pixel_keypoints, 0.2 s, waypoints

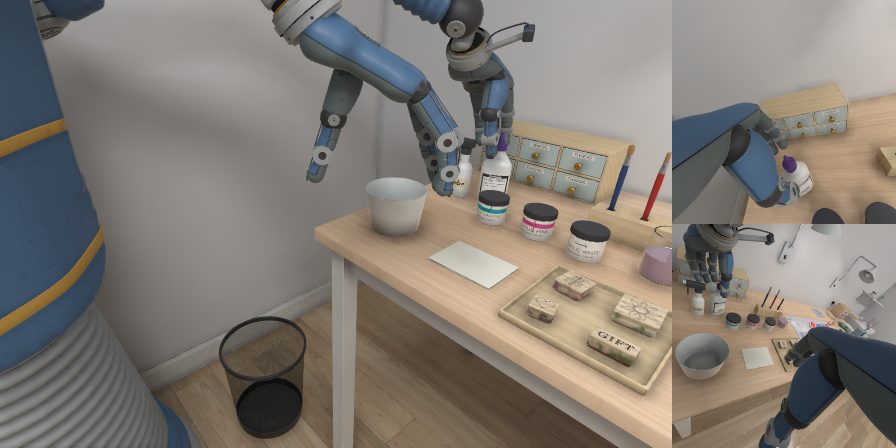R 61 -80 622, 0 89 46, 100 4 -8, 154, tips 26 -17 196, 37 167 199, 7 168 200, -22 168 194. L 375 -192 970, 17 92 36, -51 39 -77, 76, tips 27 -25 198, 37 -127 199, 7 -127 200, -22 -127 194. Camera 1186, 0 -89 -46

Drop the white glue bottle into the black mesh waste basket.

R543296500483417500598422500 L658327514656411518665395509t500496500i500505500m500505500r500505500
